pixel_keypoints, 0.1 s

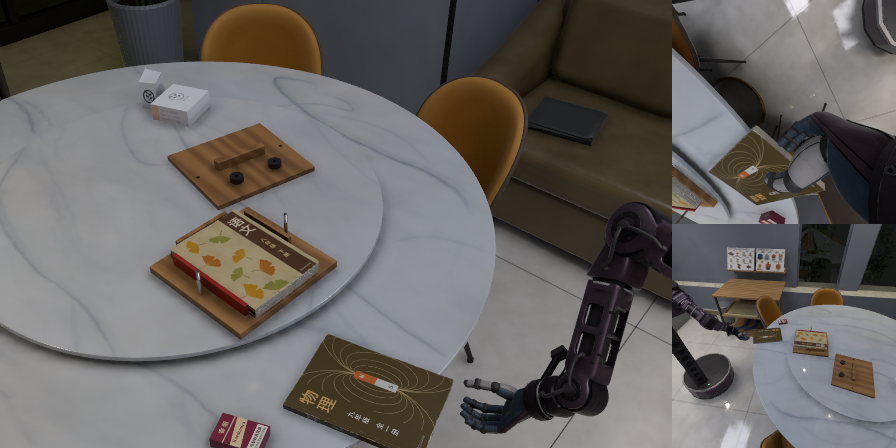R 233 296 1215, -91 -21 37, 6 79 60, 37, tips 13 15 104, 18 64 105, 4 65 105, -10 67 102, -23 67 91. Base. Camera 1020, 2 -77 -63

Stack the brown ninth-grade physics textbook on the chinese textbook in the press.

R700804519634755516631782514t500502500i500497500m500496500r500496500l500496500 B500500500
